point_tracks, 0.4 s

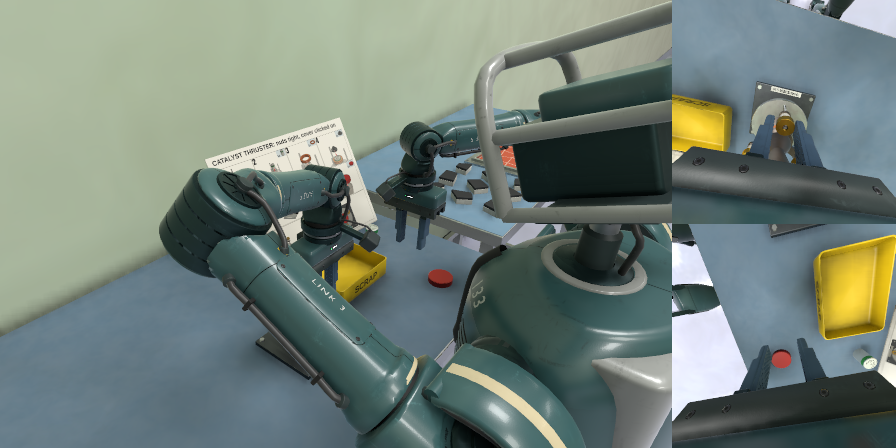R 153 31 980, -1 87 50, -79 -31 53, 37. L -22 122 846, 0 86 50, -63 39 -67, 27. Base. Camera 672, 0 -86 -50
0: (415.1, 184.6, 0.920)
1: (422.2, 242.6, 0.965)
2: (397.8, 233.5, 0.995)
10: (321.6, 234.1, 0.786)
11: (313.5, 298.9, 0.831)
12: (330.9, 285.9, 0.862)
base: (0.000, 0.000, 0.000)

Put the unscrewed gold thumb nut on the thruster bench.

0: (414.9, 184.6, 0.920)
1: (422.0, 242.6, 0.965)
2: (397.6, 233.5, 0.995)
10: (321.6, 234.1, 0.786)
11: (315.6, 297.3, 0.834)
12: (328.9, 287.3, 0.858)
